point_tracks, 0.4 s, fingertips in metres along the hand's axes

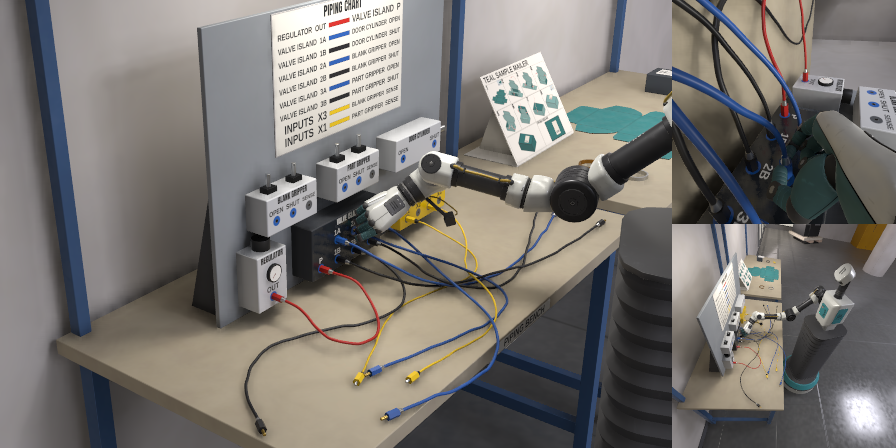R 54 25 2097, -63 42 65, -52 40 -76, 2, tips 21 35 106, 18 58 107, 7 45 63, -10 43 56, -22 42 51. Base. Camera 963, -1 -92 -40
0: (394.0, 211.4, 2.019)
1: (360.9, 232.3, 2.105)
2: (356.2, 236.1, 2.089)
3 thumb: (0.021, 0.035, 0.106)
4 index: (0.018, 0.058, 0.107)
5 middle: (0.007, 0.045, 0.063)
6 ring: (-0.010, 0.043, 0.056)
7 little: (-0.022, 0.042, 0.051)
base: (0.000, 0.000, 0.000)

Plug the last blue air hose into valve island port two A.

0: (392.5, 208.2, 2.027)
1: (358.3, 229.9, 2.110)
2: (354.3, 233.6, 2.094)
3 thumb: (0.021, 0.059, 0.089)
4 index: (0.024, 0.035, 0.090)
7 little: (-0.021, 0.042, 0.051)
